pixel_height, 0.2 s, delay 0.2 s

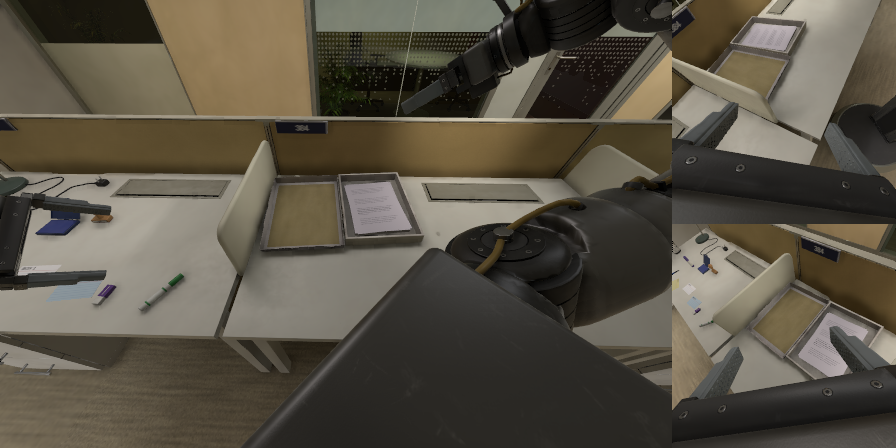R 167 146 474, -61 65 46, 61 1 79, 110. L -398 292 236, 64 62 45, 31 33 -89, 110. Camera 644, 0 73 69, 100 0 0

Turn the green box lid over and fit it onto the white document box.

R428073536 L079224389
